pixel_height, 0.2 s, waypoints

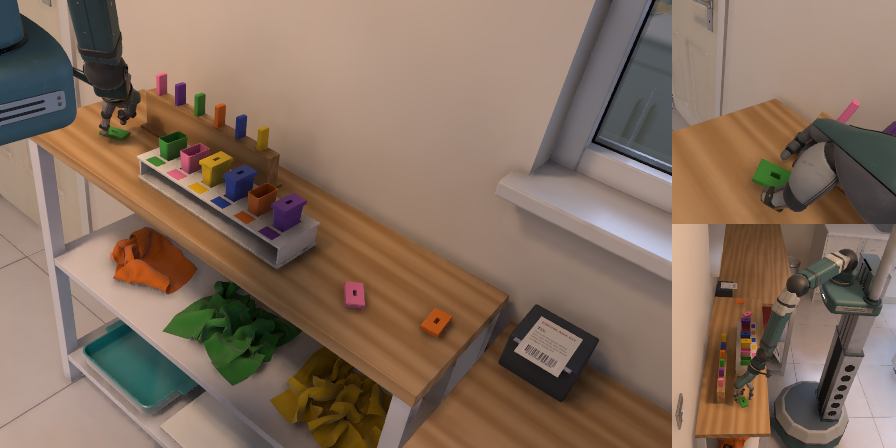R -392 706 1268, -30 94 13, 39 0 92, 29, tips 15 16 125, 15 77 125, 6 44 75. Camera 737, 9 58 81, 99 -15 0

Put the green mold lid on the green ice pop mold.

R114128022500500500495t500505500i500495500m500500499
